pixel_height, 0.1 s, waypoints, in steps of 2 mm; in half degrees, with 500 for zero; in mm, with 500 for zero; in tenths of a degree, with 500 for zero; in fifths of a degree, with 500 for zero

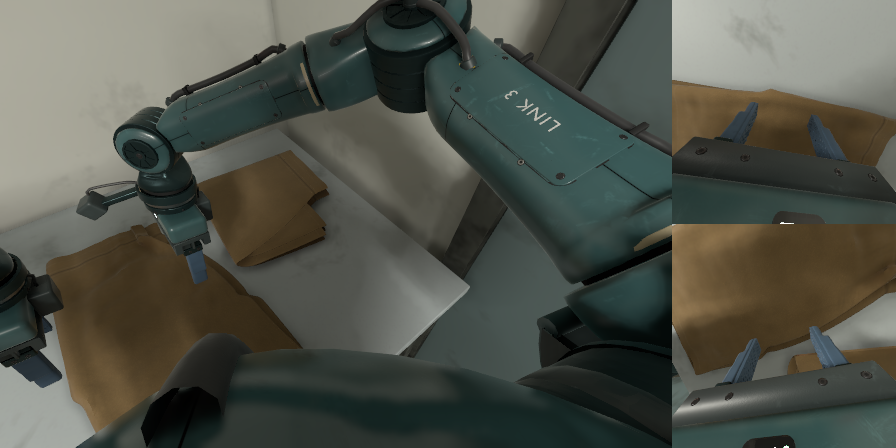R -239 398 274, -13 98 -12, -65 1 76, 70. L -383 398 130, -17 97 -15, -64 0 77, 70. Base. Head -20 49. Camera 1320, 0 75 66, 100 0 0

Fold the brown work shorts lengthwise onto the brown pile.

R206277445500501501500 L059359449500501500500 B500500500 E500499
